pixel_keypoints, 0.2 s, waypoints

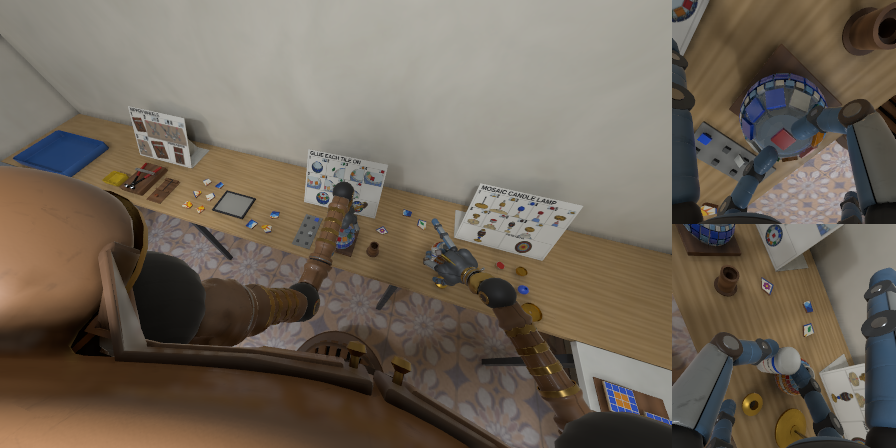R 381 112 859, -15 -25 96, 98 -17 11, 26, tips 0 -22 178, 127 0 173, 0 23 179, -116 0 177. L 28 29 1083, 0 52 85, 93 31 -19, 29, tips 0 25 163, 140 0 163, 0 -24 163, -140 0 163. Base. Head 18 57. Camera 1040, 0 -54 -84

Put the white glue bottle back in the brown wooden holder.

R618562500594542501601541499t500510495i503500498m500486493r500500500 L505486494509508495501505493t500500500i506500494m500500500r496500496 B500500500 E499500
